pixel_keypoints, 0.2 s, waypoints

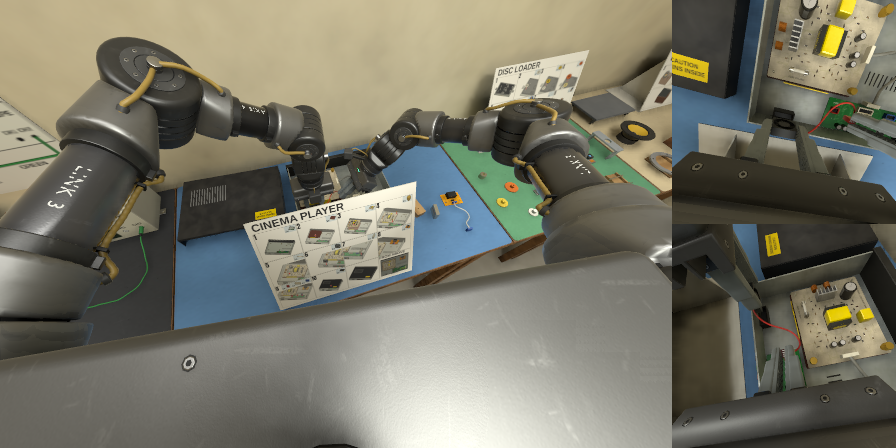R 22 -103 750, -60 52 61, -27 -85 46, 6. L -68 -62 710, -1 44 90, 96 -24 13, 34. Base. Camera 700, 0 -48 -88

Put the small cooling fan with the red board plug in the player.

R529425534506462535505457528 L475444538482474529475477536 B500500500
